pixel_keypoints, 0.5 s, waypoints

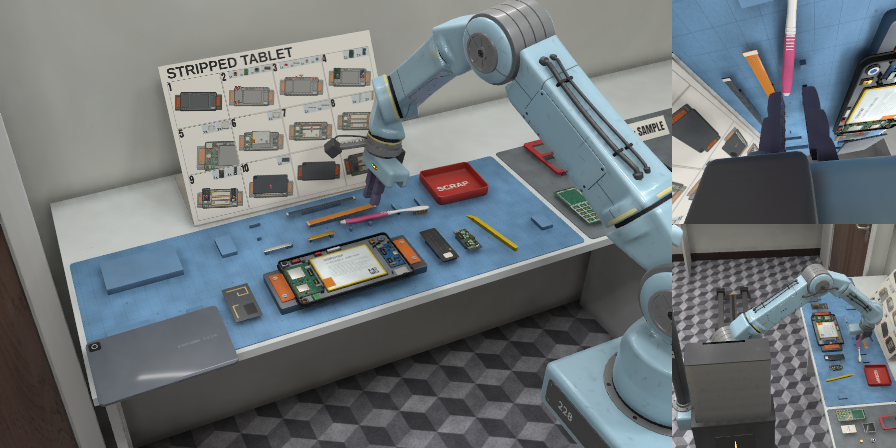R 64 -58 1437, -20 84 50, 41 54 -74, 16. Base. Camera 877, -2 -80 -60

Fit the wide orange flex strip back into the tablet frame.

R546375533524451529532465530 B500500500
